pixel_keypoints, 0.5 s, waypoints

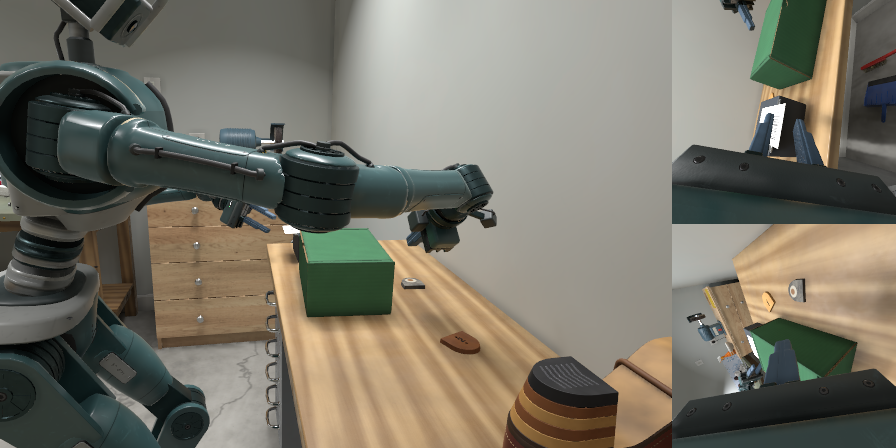R 154 31 868, -25 42 87, 15 91 -39, 0. L -177 -4 1142, 85 46 -25, -43 89 17, 28. Base. Camera 387, 3 -97 -25

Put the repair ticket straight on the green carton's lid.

L407489516445518514448492511 B500500500
